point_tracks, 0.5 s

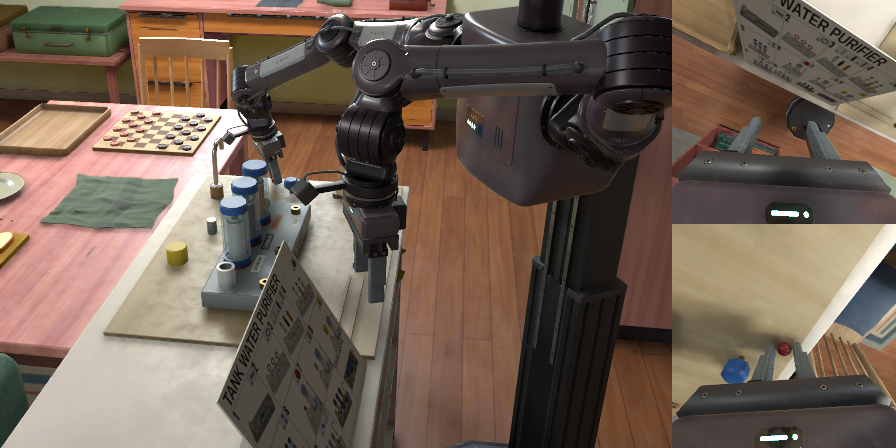R -156 -122 2061, 20 82 54, -37 -45 81, 25. L 44 72 1070, 1 87 49, -21 -48 85, 66. Base. Camera 922, 0 -87 -49
0: (263.1, 134.9, 1.996)
1: (277.3, 179.2, 2.043)
2: (271.8, 172.2, 2.080)
10: (369.1, 197.5, 1.012)
11: (360.0, 260.3, 1.107)
12: (376.0, 294.7, 1.034)
base: (0.000, 0.000, 0.000)

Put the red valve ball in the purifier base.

0: (263.1, 134.8, 1.997)
1: (276.8, 178.6, 2.046)
2: (272.2, 172.7, 2.077)
10: (369.5, 197.4, 1.012)
11: (360.3, 260.2, 1.107)
12: (376.3, 294.5, 1.034)
